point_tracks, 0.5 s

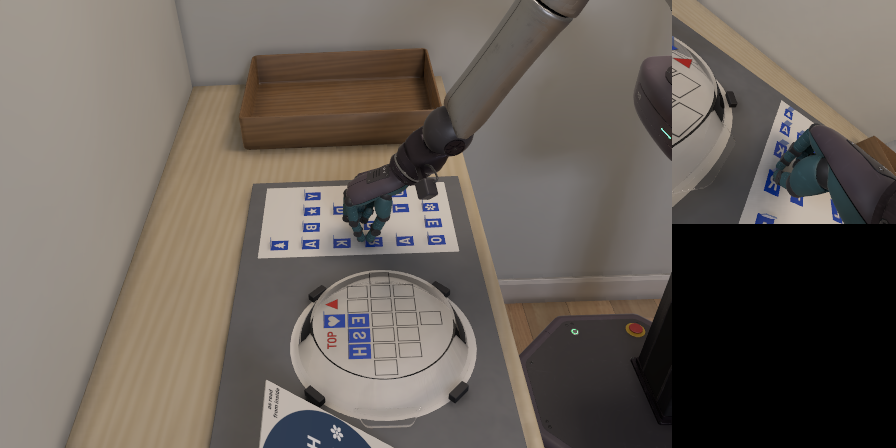R 50 18 1112, -2 77 64, -99 -9 7, 0, tips 15 39 125, 17 53 126, 7 44 74, -10 40 66, -21 39 59. Base. Camera 750, -4 -77 -63
0: (368.2, 176.3, 1.035)
1: (370.0, 234.2, 1.111)
2: (358.3, 233.1, 1.113)
3: (0.015, 0.039, 0.125)
4: (0.017, 0.053, 0.126)
5: (0.007, 0.044, 0.074)
6: (-0.010, 0.040, 0.066)
7: (-0.021, 0.039, 0.059)
base: (0.000, 0.000, 0.000)

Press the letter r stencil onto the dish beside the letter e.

0: (366.3, 157.8, 0.991)
1: (368.3, 219.4, 1.067)
2: (356.1, 218.3, 1.068)
3: (0.015, 0.047, 0.122)
4: (0.018, 0.043, 0.123)
5: (0.007, 0.044, 0.069)
6: (-0.010, 0.040, 0.061)
7: (-0.021, 0.039, 0.056)
